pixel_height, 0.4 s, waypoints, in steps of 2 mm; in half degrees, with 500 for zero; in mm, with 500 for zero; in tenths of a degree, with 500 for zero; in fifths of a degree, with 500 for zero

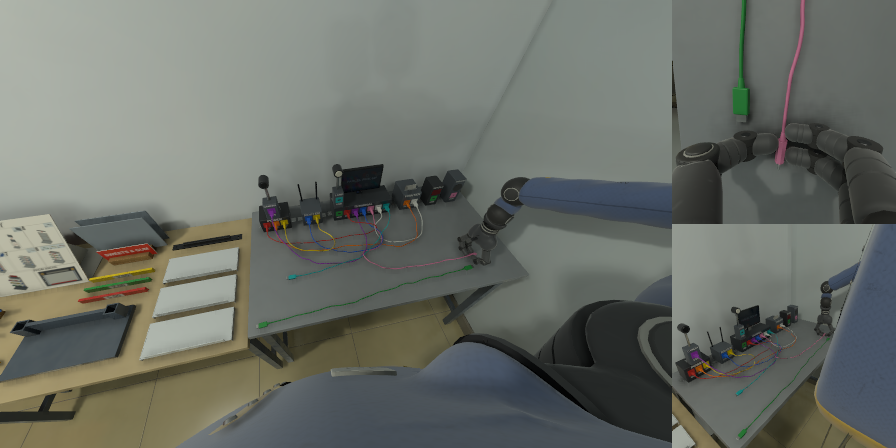R 574 837 516, 4 100 -2, -29 3 96, 7, tips 0 -18 158, 15 10 159, -15 12 160. Base. Head -12 50. Camera 1618, 0 77 64, 100 1 0

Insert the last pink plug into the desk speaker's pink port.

R469255391500500500493t500522487i500486491m500482490 B500500500
